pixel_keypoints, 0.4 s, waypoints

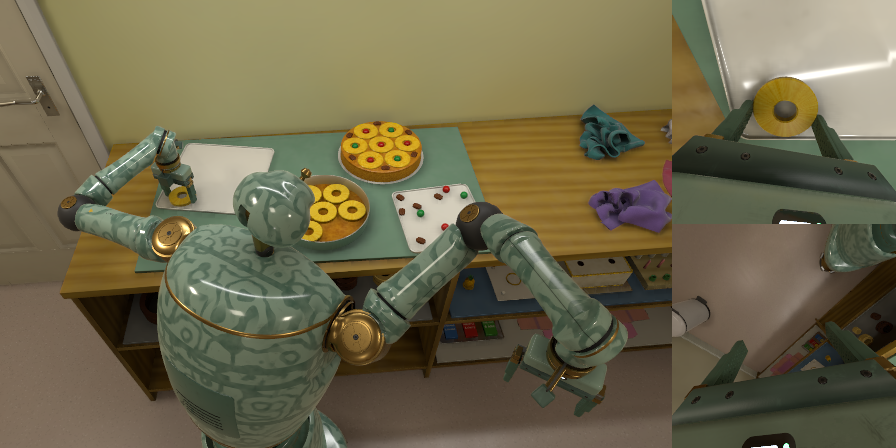R 358 287 824, 2 66 75, -86 -37 35, 110. L -485 -90 1493, 1 67 74, 94 25 -24, 83. Base. Camera 1078, -2 -67 -75

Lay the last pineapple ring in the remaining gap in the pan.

R729700500 L334410497357460498332449496 B500500500
